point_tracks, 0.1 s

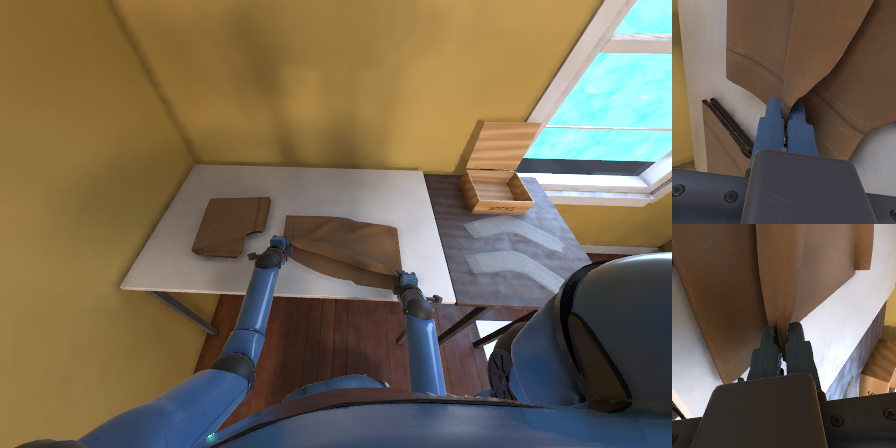R 233 185 887, 4 -24 97, 3 -97 -24, 10. L -199 69 975, 4 -25 97, -3 97 25, 7. Base. Head -12 52. Camera 846, 0 -61 -79
0: (408.0, 291.2, 0.771)
1: (399.4, 278.1, 0.891)
2: (400.1, 270.5, 0.884)
10: (276.3, 251.3, 0.858)
11: (284.6, 243.7, 0.978)
12: (284.5, 237.3, 0.971)
base: (0.000, 0.000, 0.000)
head: (-0.211, 0.909)

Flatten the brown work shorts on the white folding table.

0: (408.1, 290.2, 0.770)
1: (399.2, 279.8, 0.892)
2: (400.4, 267.0, 0.880)
10: (275.9, 250.3, 0.857)
11: (284.3, 245.4, 0.979)
12: (284.1, 233.6, 0.967)
